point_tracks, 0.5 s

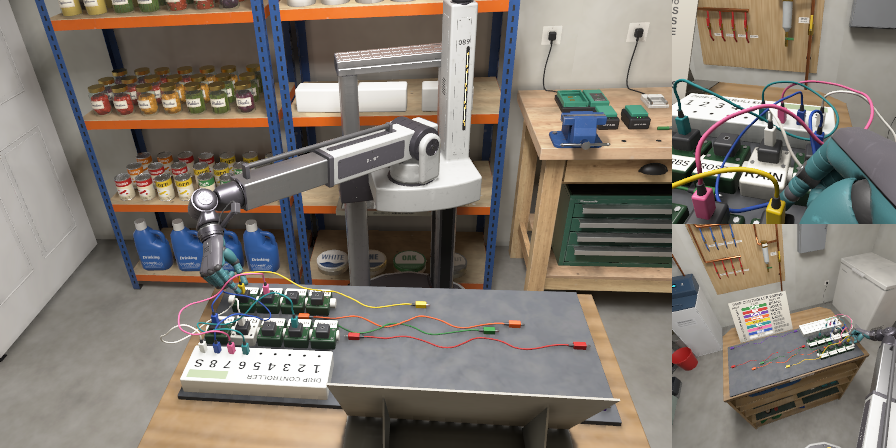R -234 150 1367, 61 75 24, -27 49 -83, 6, tips 15 30 121, 15 67 123, 7 34 84, -8 30 74, -18 31 68. Base. Camera 925, -7 -84 -54
0: (206.4, 248.2, 1.338)
1: (241.4, 281.4, 1.378)
2: (237.0, 287.6, 1.356)
3: (0.015, 0.030, 0.121)
4: (0.015, 0.067, 0.123)
5: (0.007, 0.034, 0.084)
6: (-0.008, 0.030, 0.074)
7: (-0.018, 0.031, 0.068)
base: (0.000, 0.000, 0.000)

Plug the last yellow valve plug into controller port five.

0: (205.7, 248.9, 1.335)
1: (241.0, 281.9, 1.376)
2: (236.2, 288.7, 1.353)
3: (0.015, 0.028, 0.121)
5: (0.006, 0.037, 0.087)
6: (-0.009, 0.031, 0.077)
7: (-0.018, 0.032, 0.070)
